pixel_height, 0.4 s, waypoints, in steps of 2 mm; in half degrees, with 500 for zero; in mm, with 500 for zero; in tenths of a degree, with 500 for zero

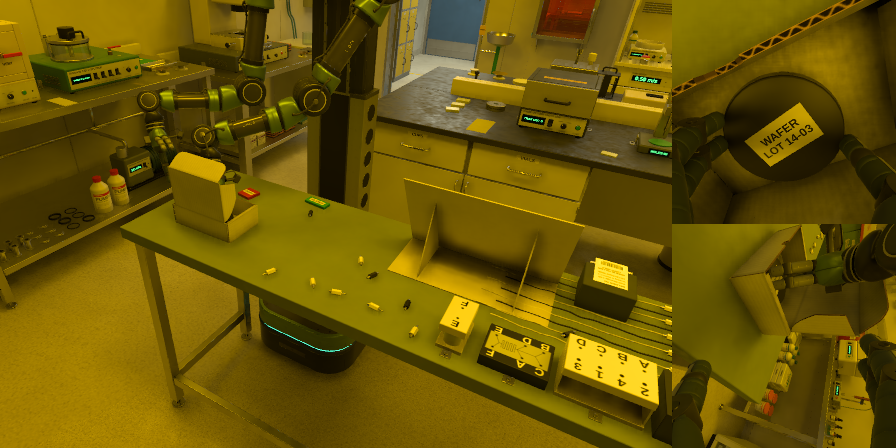R -525 629 1371, 46 41 -79, 21 -91 -35, 126, tips 0 -75 146, 12 74 147, -12 74 147. L -347 731 1221, -6 100 -4, 51 0 -86, 99, tips 0 58 146, 12 -59 146, -12 -57 147. Base. Camera 1608, 2 52 85, 100 -4 0

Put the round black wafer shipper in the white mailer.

R168163490t500500500i500500500m500500500 L215215437500500500507t500505500i500496500m500496500 B500500500
